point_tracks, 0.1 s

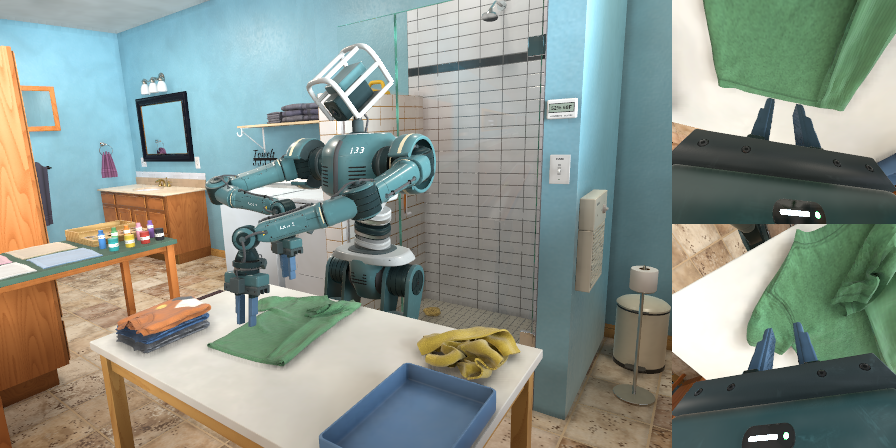R -150 160 1446, 6 98 19, 66 11 -74, 27. L -225 242 1148, -1 100 7, 86 5 -50, 27. Base. Camera 1382, -5 -98 -20
0: (284.8, 236.5, 1.423)
1: (283.5, 271.9, 1.463)
2: (292.2, 274.7, 1.429)
10: (245.7, 272.1, 1.139)
11: (252.9, 320.6, 1.136)
12: (238.6, 317.7, 1.160)
base: (0.000, 0.000, 0.000)

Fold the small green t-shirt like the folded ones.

0: (284.4, 236.7, 1.423)
1: (283.2, 272.1, 1.464)
2: (291.8, 274.8, 1.429)
10: (245.1, 272.3, 1.139)
11: (252.4, 320.9, 1.136)
12: (238.1, 318.0, 1.160)
base: (0.010, -0.017, 0.000)
